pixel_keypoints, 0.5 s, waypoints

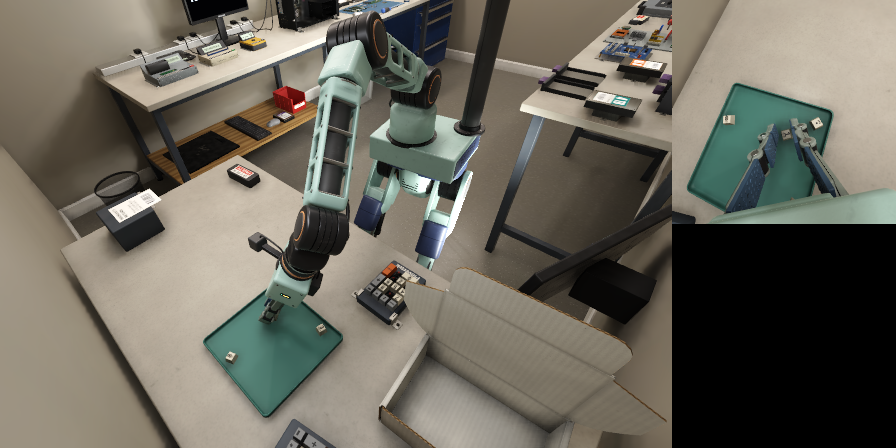R -136 175 701, -40 59 70, 19 -70 69, 24. Base. Camera 642, -7 -71 -70

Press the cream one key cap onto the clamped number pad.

R452584501432633510436617493 B500500500
